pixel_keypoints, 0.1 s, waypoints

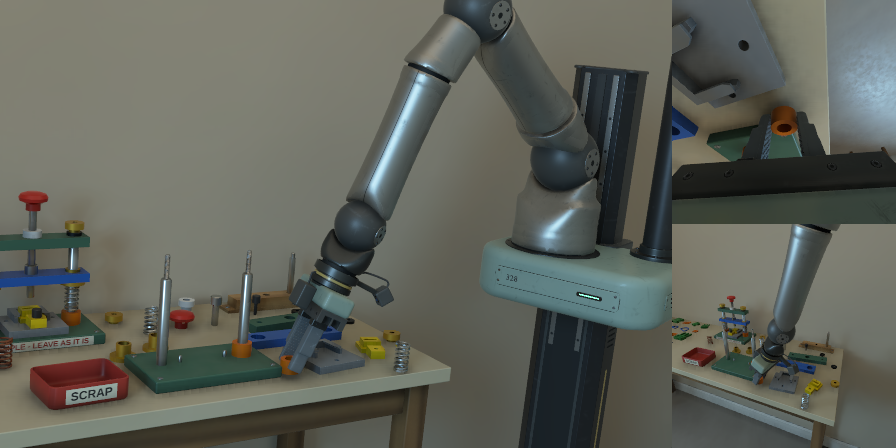R -65 201 1443, -45 89 1, 39 21 -90, 29. Base. Camera 1304, 9 -98 -19

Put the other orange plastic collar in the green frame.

R502516485462620481466626498 B500500500
